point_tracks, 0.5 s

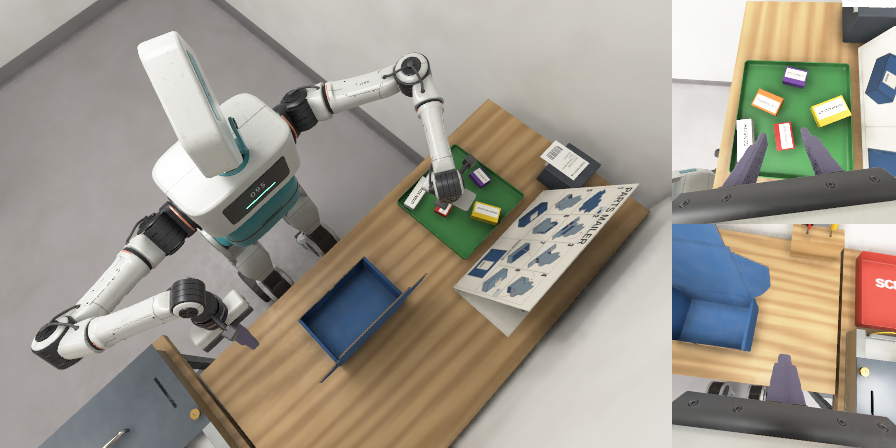R -200 283 999, 32 55 77, -72 67 -18, 0. L 326 -74 1212, 27 6 96, 84 48 -26, 61. Base. Camera 1212, -8 -35 -93
0: (225.1, 323.1, 0.906)
1: (254.3, 338.5, 1.001)
2: (248.0, 344.5, 0.997)
10: (447.4, 191.9, 1.096)
11: (460.6, 203.9, 1.201)
12: (435.1, 190.7, 1.222)
base: (0.000, 0.000, 0.000)

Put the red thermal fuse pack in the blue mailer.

0: (225.0, 323.1, 0.906)
1: (254.2, 338.4, 1.000)
2: (247.9, 344.5, 0.997)
10: (444.9, 196.4, 1.128)
11: (458.4, 208.0, 1.232)
12: (432.7, 194.6, 1.254)
